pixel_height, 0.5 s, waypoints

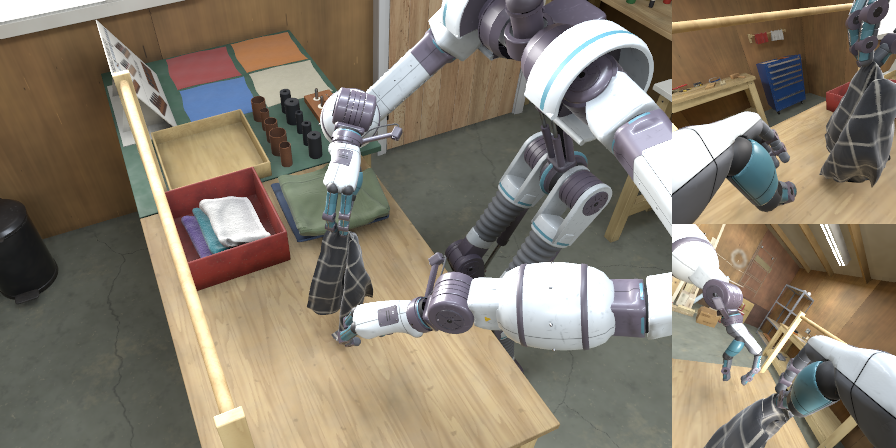R -26 893 892, -12 92 -38, -25 -39 -88, 0, tips 23 52 154, 31 69 155, 5 60 154. L 25 1036 721, -14 94 33, 98 9 15, 33, tips 21 -31 153, 30 -85 155, 6 -85 154. Base. Camera 1221, -3 71 71, 100 4 0

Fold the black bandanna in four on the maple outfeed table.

R329193402491506503500t501527488i498482492m501491495 L368331184500500500499t500500500i500500500m500500500 B500500500
